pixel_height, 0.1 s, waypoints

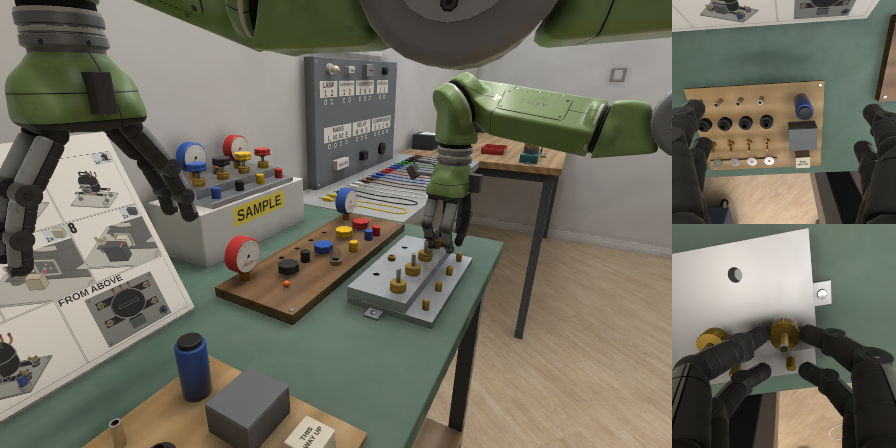R 207 291 684, 0 100 0, 62 0 78, 25, tips 18 -20 147, 18 21 147, -18 21 146, -18 -20 147. L -214 129 339, 0 100 0, 59 0 81, 126, tips 18 74 147, 18 -74 147, -18 -74 147, -18 74 147. Base. Camera 323, 0 35 94, 100 0 0

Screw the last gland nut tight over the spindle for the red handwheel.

R444240031500502500480t500512496i500480492m500482493r500519493 L106226193 B500500500
